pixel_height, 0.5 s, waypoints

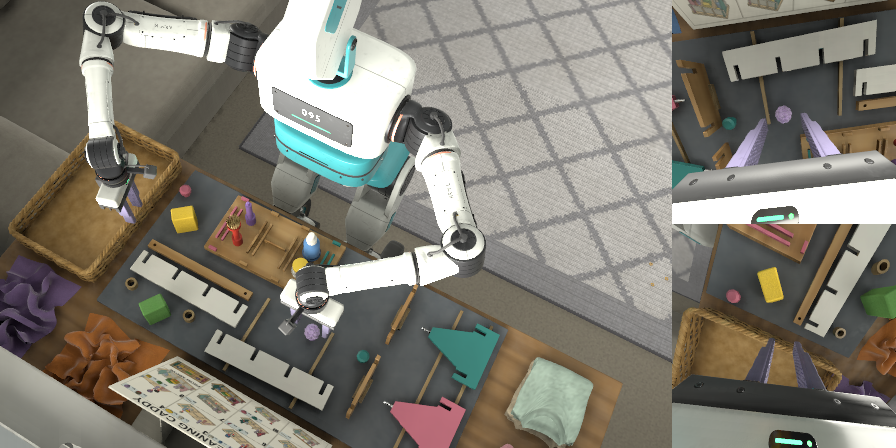R -450 1455 758, 0 100 0, -21 0 -98, 34. L -12 1483 484, -1 100 1, -89 -1 46, 62. Base. Camera 1583, 3 89 45, 100 -3 0

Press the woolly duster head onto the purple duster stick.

R132210128 L311325090499499500500 B500500500
